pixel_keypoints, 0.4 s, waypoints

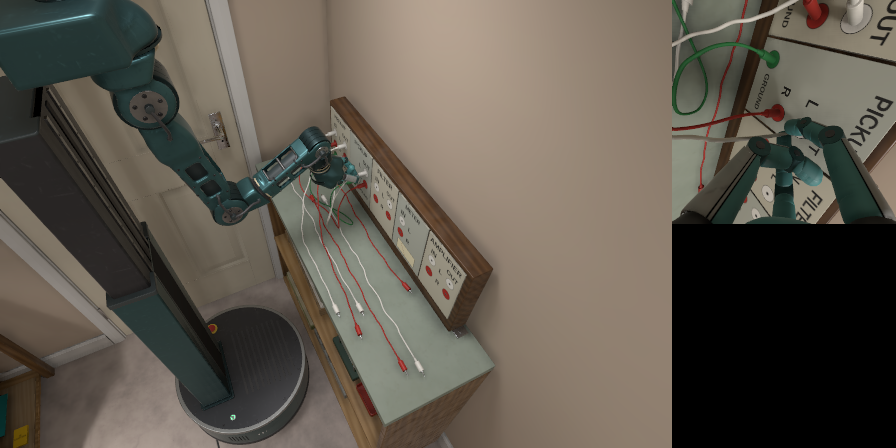R 53 -140 1202, 65 7 76, 63 -61 -48, 16, tips 0 30 105, 8 5 151, -8 5 151. Base. Camera 1864, -2 -64 -77

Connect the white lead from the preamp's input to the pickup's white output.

R491419501513436502522421498t500500501i484491490m516491490 B500500500
